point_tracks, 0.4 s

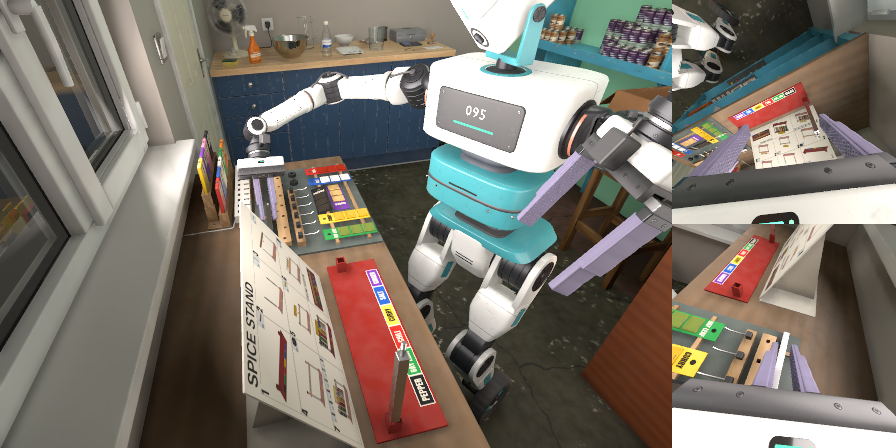R -189 -23 1000, 18 97 -14, -95 13 -29, 22. L 281 30 477, -39 71 59, -13 60 -79, 128. Base. Camera 664, -3 -80 -60
0: (261.3, 174.2, 1.017)
1: (275.2, 214.0, 1.006)
2: (260.0, 215.9, 0.994)
10: (621.5, 175.1, 0.407)
11: (565.4, 285.8, 0.419)
12: (527.3, 213.6, 0.536)
base: (0.000, 0.000, 0.000)

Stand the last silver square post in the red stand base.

0: (261.2, 182.5, 1.043)
1: (274.7, 221.3, 1.030)
2: (259.9, 223.5, 1.024)
10: (621.6, 175.2, 0.406)
11: (565.6, 286.0, 0.419)
12: (527.4, 213.8, 0.536)
